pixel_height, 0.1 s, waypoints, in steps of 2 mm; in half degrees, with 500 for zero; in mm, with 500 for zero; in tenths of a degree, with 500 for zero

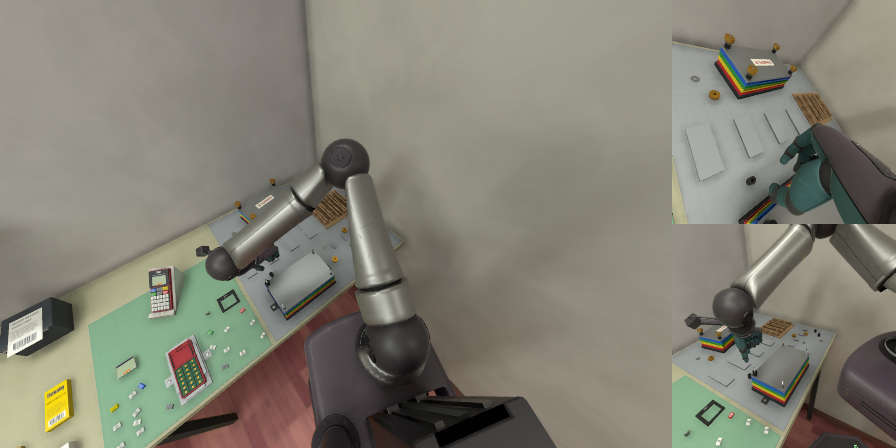R -235 670 350, 1 100 0, 28 0 96, 16, tips 15 25 124, 15 69 125, 6 44 74, -10 39 65, -22 39 59. Base. Camera 1638, 0 80 61, 100 0 0

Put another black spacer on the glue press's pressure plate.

R269270446500495501499t500500500i501500500m501500500r500501501l500500500 B500500500
